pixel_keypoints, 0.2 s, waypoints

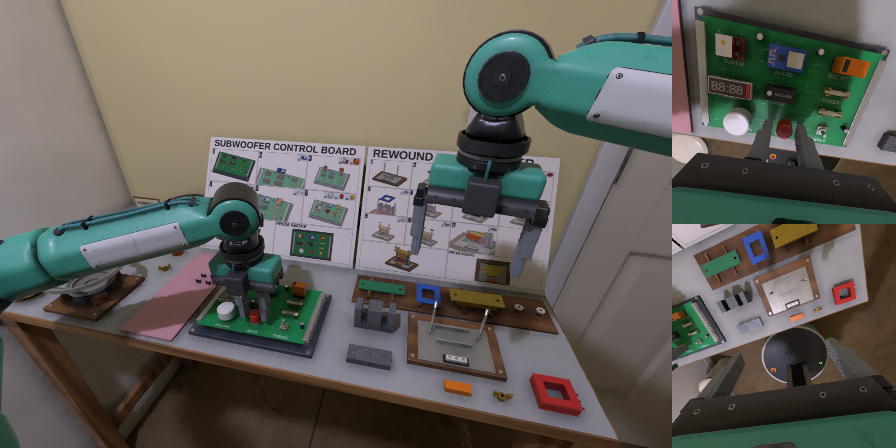R 165 38 397, 0 87 50, 92 19 -33, 110. L -150 161 570, 1 87 50, 98 10 -19, 30. Base. Camera 478, 0 -87 -50

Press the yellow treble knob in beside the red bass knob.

R648409499576527500682561500 L409544495430626495405620495 B500500500
